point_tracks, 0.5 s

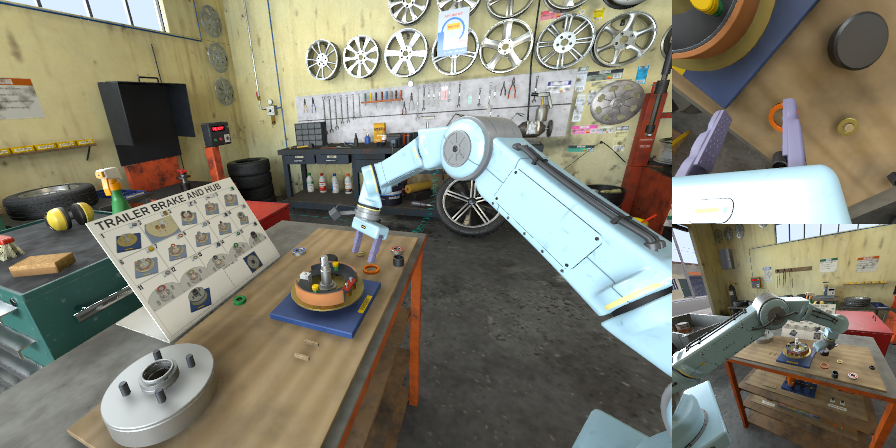R 58 69 832, -25 95 18, -53 -29 80, 58. Base. Camera 451, -8 -93 -36
0: (368.1, 205.9, 0.810)
1: (364.9, 253.4, 0.800)
2: (348.1, 243.2, 0.863)
base: (0.000, 0.000, 0.000)

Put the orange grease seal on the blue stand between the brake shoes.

0: (382.3, 215.4, 0.866)
1: (372.1, 258.5, 0.844)
2: (357.5, 248.4, 0.910)
